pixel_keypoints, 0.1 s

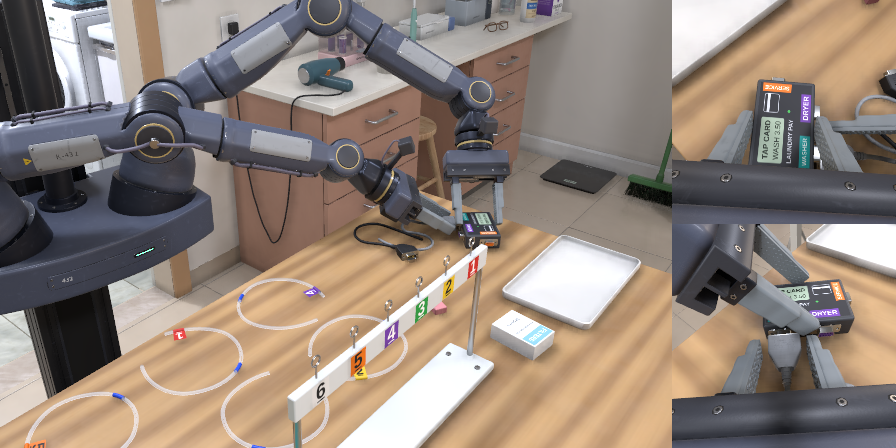R 197 -7 1226, 85 46 26, 1 48 -88, 43. L 253 -10 1203, 1 98 -19, -100 1 -1, 59. Camera 605, 0 -88 -48

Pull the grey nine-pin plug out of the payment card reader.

R552447500605488486607497515 L637394500621490500659490500
